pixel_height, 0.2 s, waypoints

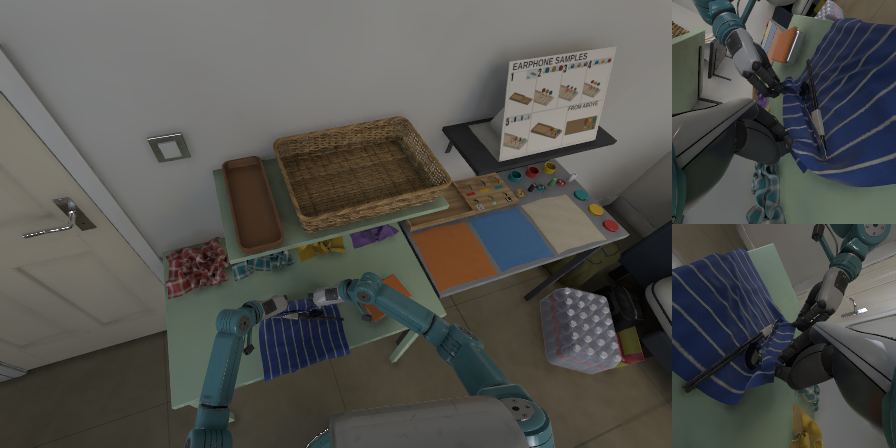R 13 1034 433, -15 92 37, -98 -9 -18, 0, tips 15 47 121, 21 57 125, 4 52 122. L -132 1029 402, -11 91 40, -88 9 -46, 0, tips 13 -49 120, 19 -56 124, 5 -53 124. Base. Camera 1095, 5 81 58, 100 -6 0

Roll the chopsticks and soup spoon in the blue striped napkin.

R321300063507500503500t503518491i499484493m500498499 L275309068507500502500t505484492i500516493m500505497 B500500500
